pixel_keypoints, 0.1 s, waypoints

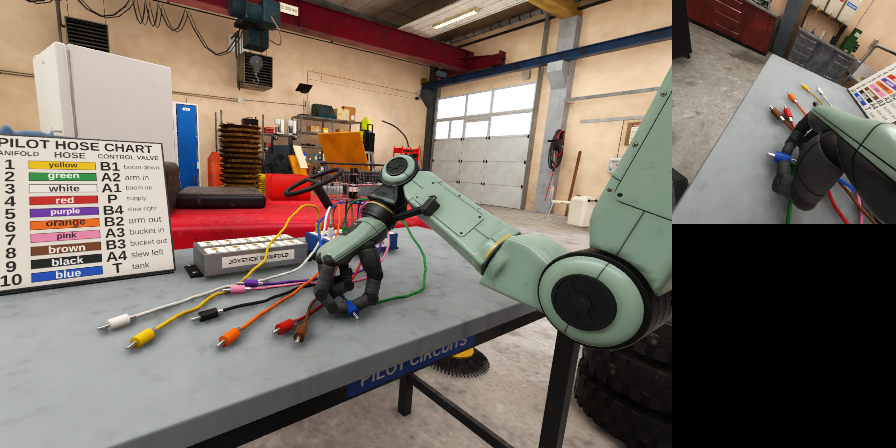R 21 149 562, 3 100 0, -94 3 -33, 1, tips 22 41 128, 25 69 130, 8 54 76, -14 51 68. Camera 1100, 4 -98 -18

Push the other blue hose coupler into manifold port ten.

R495494483501598507493599512t503520490i504481489m500500500r500500500
